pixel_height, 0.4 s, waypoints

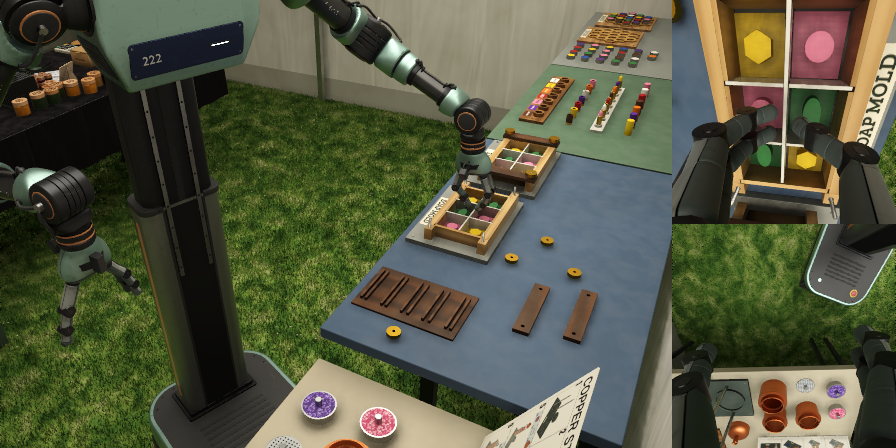R -436 689 800, 0 100 0, 49 0 87, 126, tips 0 -75 146, 12 74 147, -12 74 147. L 324 813 1321, 9 99 -5, -84 10 53, 13, tips 0 16 145, 12 -14 146, -12 -15 147. Base. Camera 881, -2 55 84, 100 4 0

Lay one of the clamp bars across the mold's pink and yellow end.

R100309192500500500500m500500500 L430189147503540504501t500501500i500499500m500499500 B500500500
